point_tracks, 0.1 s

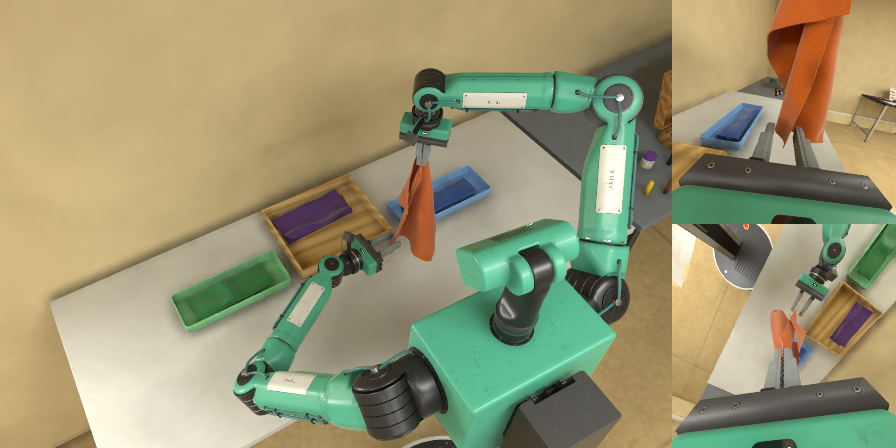R 208 -155 1490, 3 64 77, -95 -21 22, 2. L 159 47 1740, 84 -39 38, 54 64 -55, 28. Base. Camera 1566, -2 -64 -77
0: (425.3, 120.5, 1.397)
1: (425.8, 159.5, 1.487)
2: (416.8, 157.8, 1.492)
10: (356.4, 257.3, 1.695)
11: (396.8, 245.4, 1.727)
12: (386.7, 234.3, 1.753)
base: (0.000, 0.000, 0.000)

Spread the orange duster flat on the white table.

0: (425.3, 120.5, 1.397)
1: (425.3, 159.4, 1.487)
2: (417.2, 157.9, 1.491)
10: (356.4, 257.3, 1.694)
11: (396.8, 245.4, 1.726)
12: (386.8, 234.3, 1.753)
